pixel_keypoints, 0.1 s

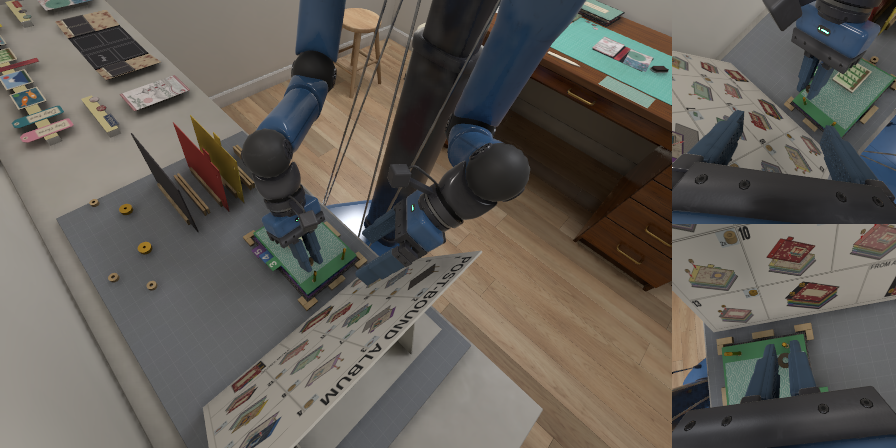R -49 70 639, 26 81 53, -73 52 -43, 16. L 56 48 547, -69 52 51, 16 -58 80, 94. Base. Camera 670, 8 -56 -82

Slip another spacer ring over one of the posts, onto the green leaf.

R454478495480550492469562498 L593483500 B500500500
